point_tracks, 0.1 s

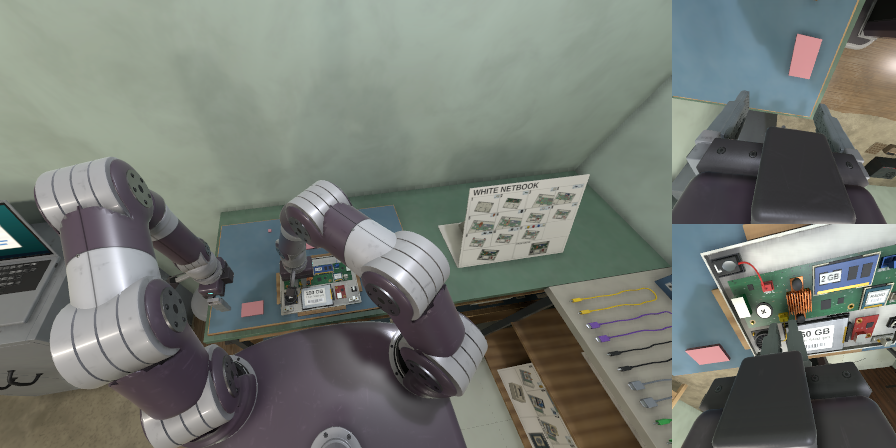R -118 193 842, 0 61 79, 99 -12 9, 14. L -324 197 754, 0 58 82, 15 81 -57, 94. Base. Camera 853, 0 -58 -81
0: (294.9, 263.8, 0.747)
1: (294.3, 282.2, 0.841)
2: (304.6, 280.7, 0.844)
10: (209.3, 272.7, 0.656)
11: (223.7, 309.0, 0.721)
12: (227.3, 272.1, 0.786)
base: (0.000, 0.000, 0.000)

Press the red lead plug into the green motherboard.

0: (292.7, 257.7, 0.745)
1: (292.5, 276.3, 0.840)
2: (302.7, 274.8, 0.843)
10: (209.3, 272.8, 0.656)
11: (223.7, 309.0, 0.721)
12: (227.3, 272.2, 0.786)
